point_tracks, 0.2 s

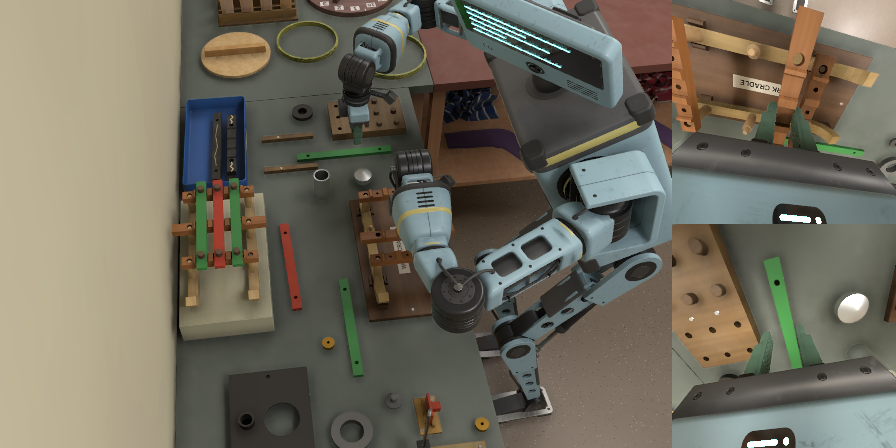R 53 -232 2006, 2 63 77, 12 77 -63, 33. L 160 17 1731, 2 63 77, 11 77 -63, 21. Base. Camera 1459, -2 -64 -77
0: (355.7, 98.1, 1.913)
1: (354.2, 126.2, 2.023)
2: (356.9, 140.5, 1.989)
10: (409.5, 195.1, 1.638)
11: (408.2, 237.9, 1.718)
12: (405.1, 223.7, 1.744)
base: (0.000, 0.000, 0.000)

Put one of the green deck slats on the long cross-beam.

0: (355.8, 99.5, 1.916)
1: (354.3, 127.5, 2.025)
2: (357.0, 141.8, 1.992)
10: (408.7, 193.7, 1.641)
11: (406.6, 232.8, 1.727)
12: (405.1, 225.9, 1.740)
